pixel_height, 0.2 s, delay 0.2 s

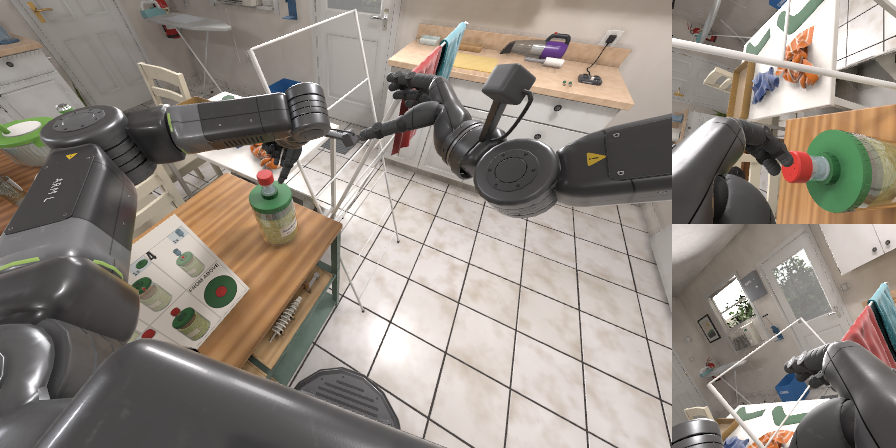R 72 173 382, -82 27 51, 42 -33 85, 96, tips 15 -12 123, 21 106 124, 4 106 125, -13 107 122, -28 104 102. L -137 374 484, -41 91 -9, 21 0 -98, 54, tips 15 -12 124, 24 -81 125, 7 -81 125, -10 -40 66, -21 -39 60. Base. Camera 703, 0 77 64, 100 0 0

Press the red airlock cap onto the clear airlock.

done
